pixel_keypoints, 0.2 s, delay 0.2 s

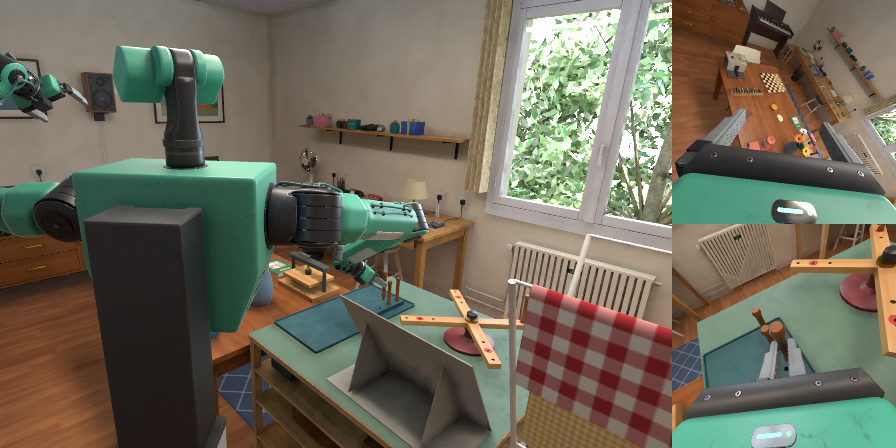R 178 225 1541, 74 50 46, 36 29 -89, 12. L -788 -331 1173, 3 16 99, 91 -42 4, 110. Base. Camera 786, 3 -96 -29

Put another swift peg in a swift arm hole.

R541559460565582448566586454 L197298500249314500208341500 B500500500
